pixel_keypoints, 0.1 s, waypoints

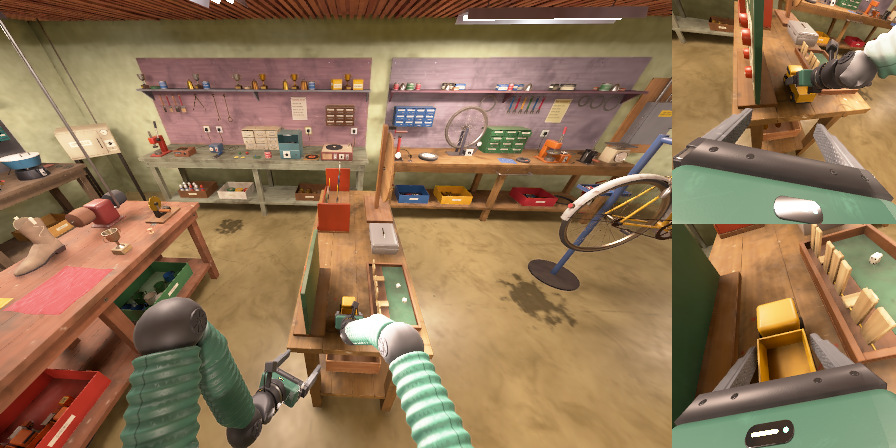R 59 415 1024, 3 15 99, 100 3 -4, 88. L -112 454 736, 34 4 94, 91 23 -34, 105. Base. Head 0 35. Camera 1860, 0 -82 -58

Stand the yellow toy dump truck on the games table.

R512644499498633499525634499 L445739499482717500449692499 B500500500 E498500
